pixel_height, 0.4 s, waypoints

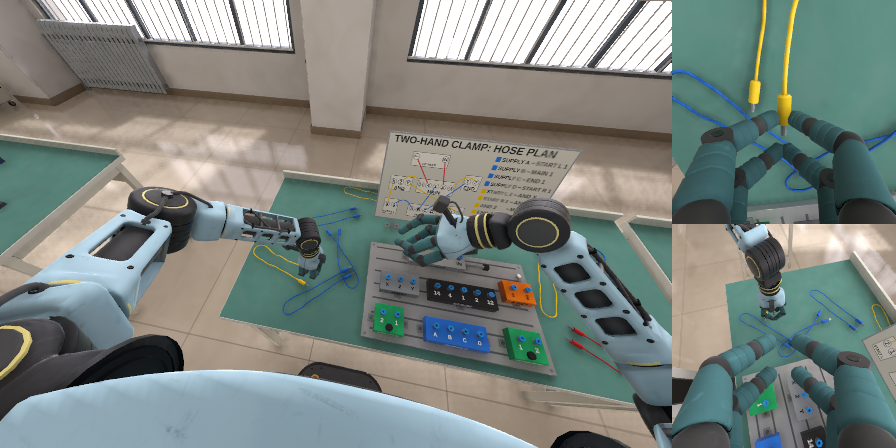R 156 421 262, -64 70 30, 43 0 90, 13, tips 19 -15 131, 19 15 131, -19 15 131, -19 -15 131. L -80 713 331, -1 100 1, 35 -1 94, 6, tips 19 11 130, 19 -11 130, -19 -6 130, -19 4 130. Base. Camera 766, 0 81 59, 100 0 0

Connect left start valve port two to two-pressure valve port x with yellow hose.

R406240344500500500501t500499500i500500500m500500501r500500501 L311262084500420503494t500484491i500527485m500524484r500475484 B500500500
